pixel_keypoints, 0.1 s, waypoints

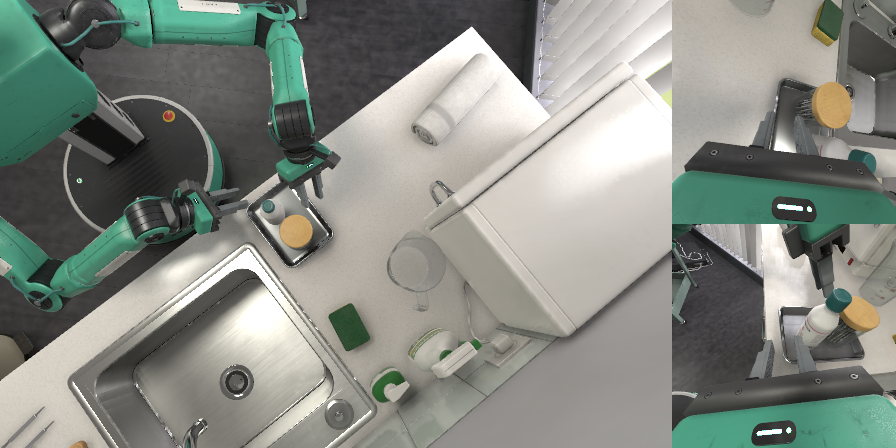R -224 -57 1099, 75 -24 62, 58 69 -43, 30. L -55 -60 1097, 14 70 71, -76 53 -37, 30. Camera 1162, 0 -14 -99

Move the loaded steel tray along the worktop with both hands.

R356481517 L465401518
